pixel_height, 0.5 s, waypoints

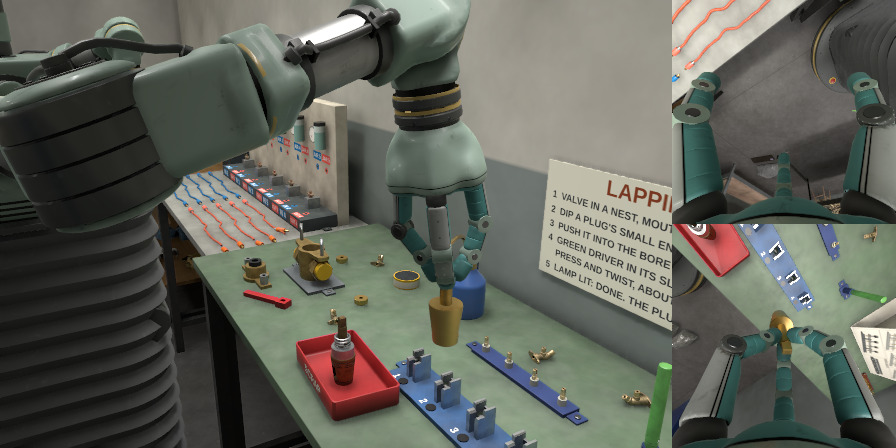R 103 228 516, 14 99 4, 76 -9 -64, 6, tips 0 -12 146, 10 6 146, -9 5 146. L -461 246 1294, 0 100 0, 43 0 -90, 142, tips 0 82 147, 71 -41 147, -71 -41 147. Base. Camera 468, -1 32 95, 100 3 0

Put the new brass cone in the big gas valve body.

R369217231500469502503t500518489i477486483m522488483 L138147222500500500500 B500500500
